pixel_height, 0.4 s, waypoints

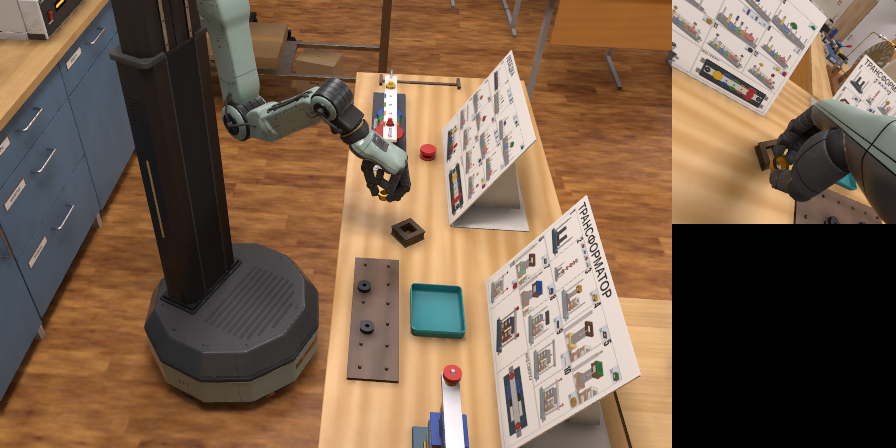R 126 935 1174, 0 100 -1, 97 0 -25, 18, tips 20 37 148, 31 74 150, 8 73 149, -14 51 67. Base. Camera 1053, 1 66 75, 100 -2 0

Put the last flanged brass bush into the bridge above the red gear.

R387148134501486500485t503523492i498488496m500489495r500500500 B500500500
